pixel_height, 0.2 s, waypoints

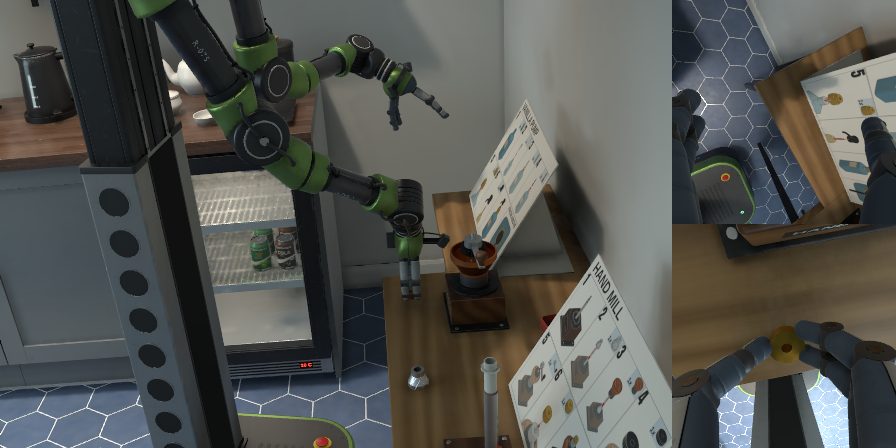R 68 938 1494, -1 99 -10, -9 -11 -99, 18, tips 0 -18 144, 12 17 146, -12 18 146. L 142 746 2017, 41 91 10, 79 -30 -54, 126, tips 0 75 145, 12 -74 147, -12 -74 147. Base. Camera 974, -5 45 89, 99 10 0

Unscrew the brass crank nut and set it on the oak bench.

R411291030500503500486t500521492i500482493m500479491 L418117228500500500500 B500500500
